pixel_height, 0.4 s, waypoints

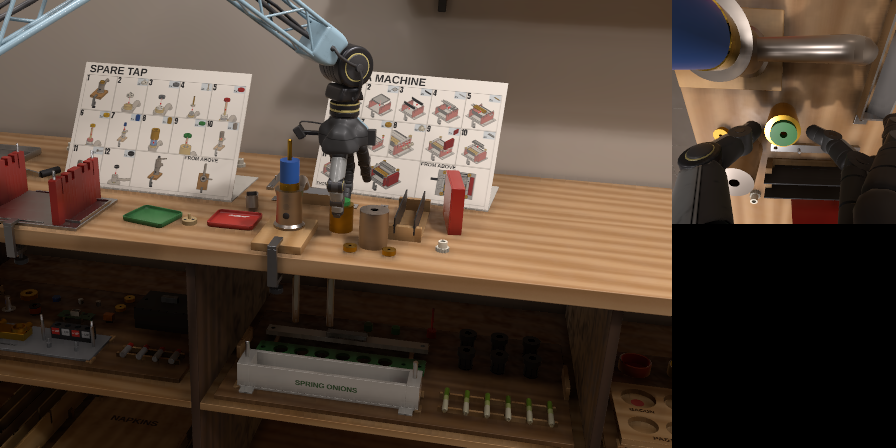R 28 533 1556, 1 100 0, 20 -1 98, 61, tips 0 -43 176, 30 124 157, 0 41 178, -30 125 157. Camera 600, 1 35 94, 100 -3 0

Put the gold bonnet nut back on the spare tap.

R341205050500500500485t500508500i500500500m500492500r500500500
